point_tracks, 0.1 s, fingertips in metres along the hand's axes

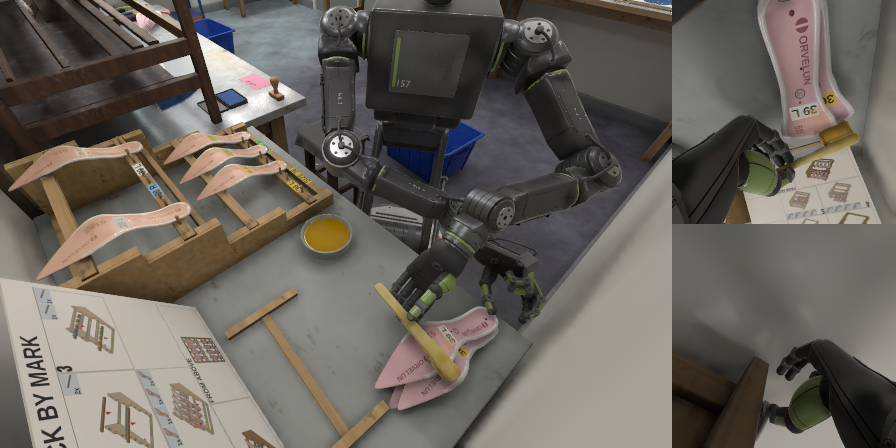R 318 162 609, -26 78 -56, 96 18 -20, 40, tips 15 19 124, 24 74 125, 6 74 125, -10 40 66, -21 39 60. L 123 150 535, -64 54 -54, 19 -57 -80, 4, tips 13 -37 124, 21 -54 122, 4 -59 125, -12 -57 120, -28 -65 110. Base. Camera 1387, -1 -67 -75
0: (505.7, 255.9, 0.677)
1: (490.3, 306.8, 0.615)
2: (524.9, 314.4, 0.603)
3 thumb: (0.015, 0.019, 0.124)
4 index: (0.024, 0.074, 0.125)
5 middle: (0.006, 0.074, 0.125)
6 ring: (-0.010, 0.040, 0.066)
7 little: (-0.021, 0.039, 0.060)
10: (445.3, 269.8, 0.599)
11: (413.8, 313.2, 0.525)
12: (408.2, 318.2, 0.544)
13 thumb: (0.013, -0.037, 0.124)
14 index: (0.021, -0.054, 0.122)
15 middle: (0.004, -0.059, 0.125)
16 ring: (-0.012, -0.057, 0.120)
17 little: (-0.028, -0.065, 0.110)
base: (0.000, 0.000, 0.000)

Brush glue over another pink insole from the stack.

0: (504.3, 256.7, 0.679)
1: (488.7, 307.8, 0.619)
2: (523.0, 315.2, 0.607)
3 thumb: (0.026, 0.019, 0.124)
4 index: (0.023, 0.074, 0.125)
5 middle: (0.006, 0.074, 0.124)
6 ring: (-0.009, 0.040, 0.066)
10: (428.8, 254.4, 0.621)
11: (395.7, 295.2, 0.549)
12: (391.8, 299.6, 0.566)
13 thumb: (0.016, -0.052, 0.119)
14 index: (0.021, -0.047, 0.119)
16 ring: (-0.011, -0.053, 0.119)
